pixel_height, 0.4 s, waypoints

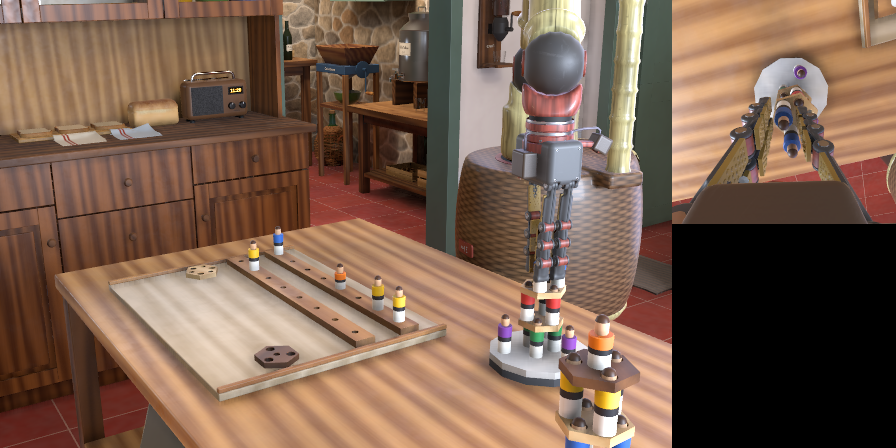R 285 370 1072, 0 100 0, -32 0 95, 28. Base. Camera 537, 0 28 96, 100 2 0

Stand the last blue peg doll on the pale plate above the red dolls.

R540236202500499500500 B500500500
